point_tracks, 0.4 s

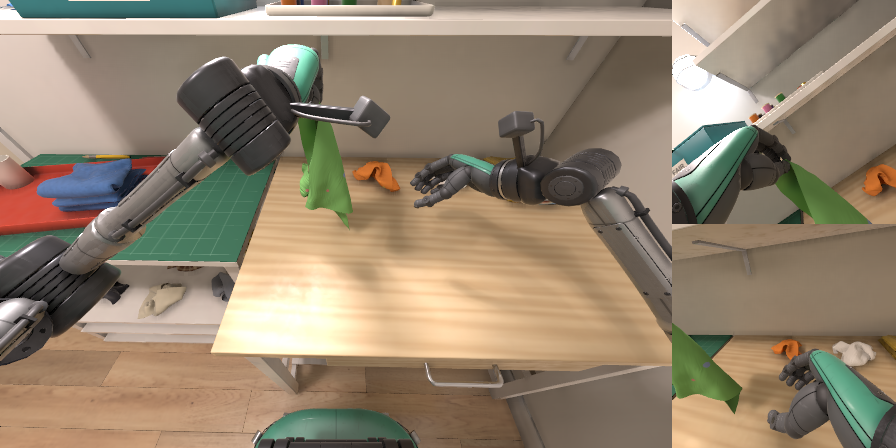R 169 -64 453, -66 40 63, 16 -75 64, 44, tips 15 17 124, 21 76 126, 4 76 125, -13 77 122, -28 79 110. L -36 -188 362, 8 -3 100, -7 100 4, 0, tips 15 -54 122, 21 -65 125, 4 -59 125, -13 -58 122, -27 -60 110. Base. Head 0 36. Camera 458, 0 -68 -73
0: (482.6, 156.0, 0.377)
1: (420.0, 202.1, 0.432)
2: (417.4, 181.2, 0.473)
3: (0.015, 0.017, 0.124)
4: (0.021, 0.076, 0.126)
5: (0.004, 0.076, 0.125)
6: (-0.013, 0.077, 0.122)
7: (-0.028, 0.079, 0.110)
10: (292.6, 53.2, 0.243)
11: (312.1, 113.3, 0.363)
12: (313.0, 100.7, 0.362)
13: (0.015, -0.054, 0.122)
14: (0.021, -0.065, 0.125)
15: (0.004, -0.059, 0.125)
16: (-0.013, -0.058, 0.122)
17: (-0.027, -0.060, 0.110)
base: (0.000, 0.000, 0.000)
head: (0.001, 0.628)

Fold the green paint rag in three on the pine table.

0: (472.5, 185.4, 0.379)
1: (403.3, 211.4, 0.442)
2: (409.0, 193.1, 0.477)
3: (0.015, 0.020, 0.123)
4: (0.021, 0.074, 0.126)
5: (0.004, 0.074, 0.125)
6: (-0.013, 0.076, 0.122)
7: (-0.028, 0.077, 0.110)
10: (300.4, 27.5, 0.227)
11: (311.8, 99.1, 0.347)
12: (311.6, 86.0, 0.346)
13: (0.019, -0.075, 0.110)
14: (0.020, -0.050, 0.120)
15: (0.004, -0.053, 0.122)
16: (-0.013, -0.059, 0.122)
